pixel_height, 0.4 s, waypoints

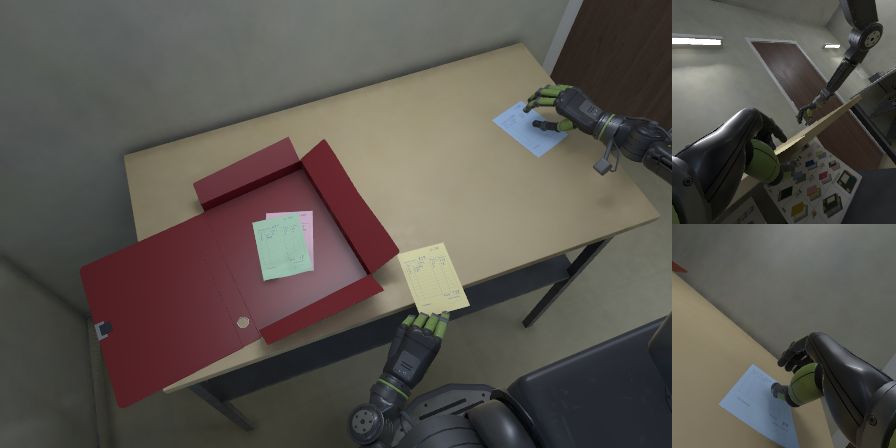R 411 864 771, -54 69 48, -52 -72 45, 26, tips 15 26 125, 21 67 125, 4 67 125, -12 68 122, -28 70 109. L 159 903 302, 47 52 72, -28 86 -43, 19, tips 15 -23 124, 15 -71 125, 7 -43 74, -10 -40 66, -21 -39 60. Base. Camera 904, -3 86 50, 100 4 0

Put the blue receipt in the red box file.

R533115039500500500501t500500500i500500500m500500500r500500500l500500500 L435306000500500500491t500493500i500507500m500499500l500500500
